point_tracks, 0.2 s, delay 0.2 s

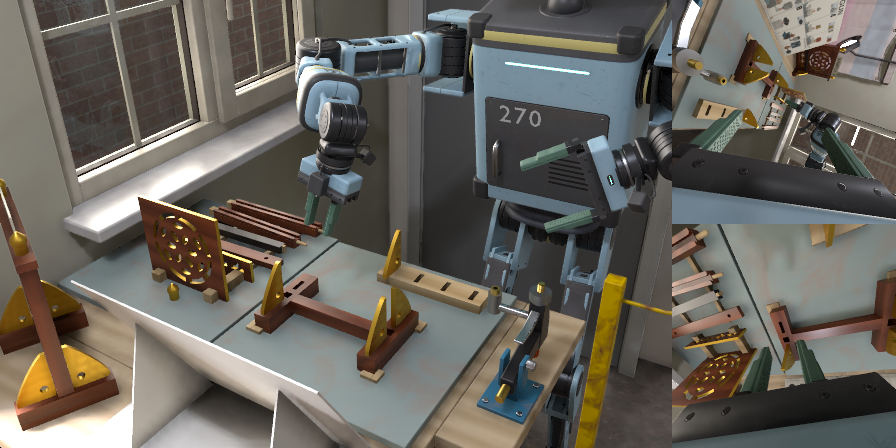R -32 -1 1306, -21 85 48, 77 45 -45, 35. L 331 -46 1106, -88 31 36, -44 -82 -37, 110. Base. Camera 824, -5 -87 -49
0: (331.5, 166.7, 1.249)
1: (307.3, 216.3, 1.319)
2: (329.5, 229.2, 1.294)
10: (616.0, 169.6, 1.063)
11: (526.2, 160.6, 1.082)
12: (552.6, 227.5, 1.130)
base: (0.000, 0.000, 0.000)

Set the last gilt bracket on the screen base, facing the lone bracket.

0: (368.0, 156.4, 1.298)
1: (357.1, 211.9, 1.361)
2: (380.9, 217.5, 1.331)
10: (615.7, 169.7, 1.064)
11: (525.9, 160.8, 1.082)
12: (552.4, 227.6, 1.131)
